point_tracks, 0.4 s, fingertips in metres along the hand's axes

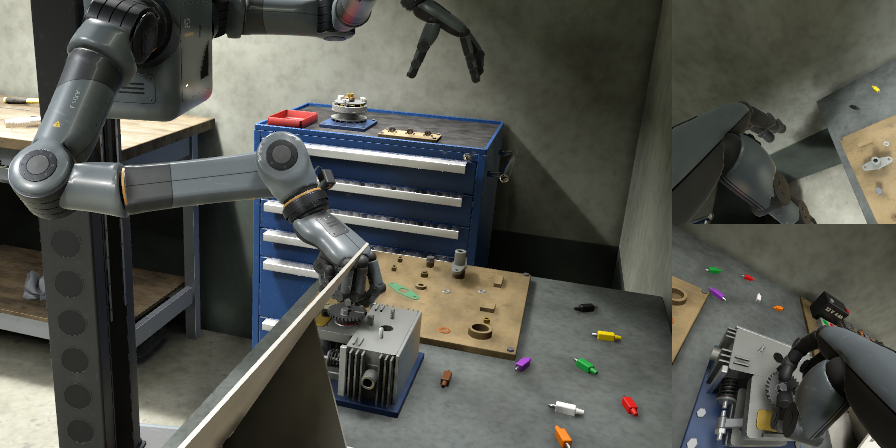R 17 113 1022, 1 95 30, 76 19 -62, 3, tips 17 32 107, 25 59 109, 6 44 67, -13 40 58. L 203 -283 1372, -4 95 32, -99 -7 7, 96, tips 17 13 122, 29 -106 123, 6 -107 125, -18 -107 121. Base. Camera 522, 4 -95 -32
0: (346.9, 222.3, 0.986)
1: (340.8, 301.8, 1.030)
2: (353.4, 306.2, 1.015)
3 thumb: (0.017, 0.032, 0.107)
4 index: (0.025, 0.059, 0.109)
5 middle: (0.006, 0.044, 0.067)
6 ring: (-0.013, 0.040, 0.058)
10: (449.0, 5.7, 1.334)
11: (412.1, 70.5, 1.377)
12: (474.2, 74.0, 1.368)
13 thumb: (0.017, 0.013, 0.122)
14 index: (0.029, -0.106, 0.123)
15 middle: (0.006, -0.107, 0.125)
16 ring: (-0.018, -0.107, 0.121)
base: (0.000, 0.000, 0.000)

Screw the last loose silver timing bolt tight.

0: (349.1, 223.0, 0.981)
1: (341.5, 303.7, 1.022)
2: (356.4, 302.9, 1.024)
3 thumb: (0.017, 0.035, 0.107)
4 index: (0.025, 0.058, 0.109)
5 middle: (0.006, 0.044, 0.075)
6 ring: (-0.013, 0.040, 0.066)
10: (449.5, 6.0, 1.334)
11: (412.5, 70.8, 1.377)
12: (474.6, 74.3, 1.368)
